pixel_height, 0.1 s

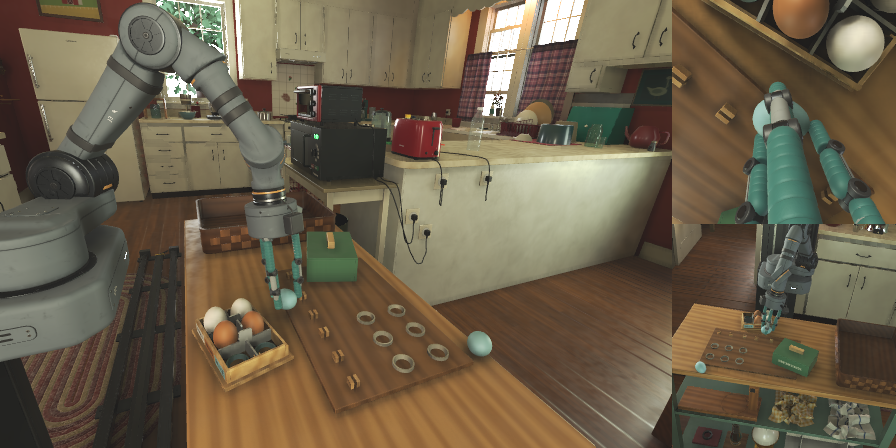R -97 384 598, 12 99 -9, -93 8 -35, 47. Base. Camera 434, 1 35 94, 100 -4 0

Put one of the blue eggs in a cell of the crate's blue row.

R298291058515506513498
